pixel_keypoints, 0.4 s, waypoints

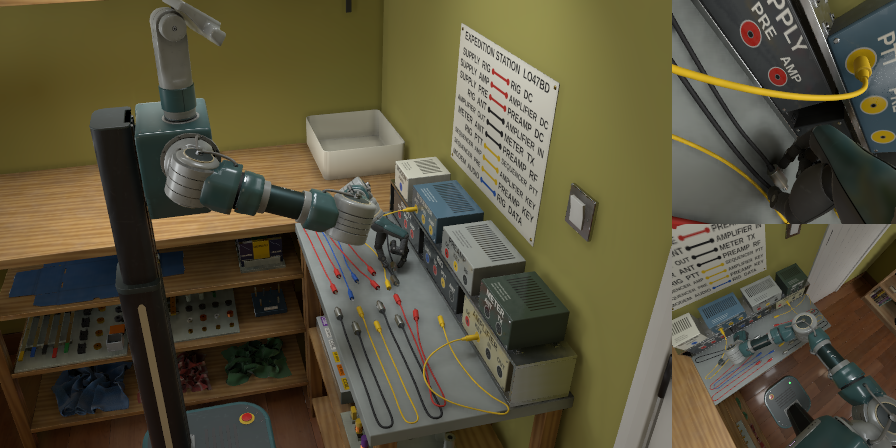R 155 107 1805, 3 99 14, 98 -5 19, 14, tips 17 27 122, 17 68 124, 7 44 66, -10 41 59, -21 40 53. Base. Camera 1031, -1 -86 -51

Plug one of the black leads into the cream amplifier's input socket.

R555491503547558497569555500t498481496i498514489m500500508r500499507l500499506 B500500500
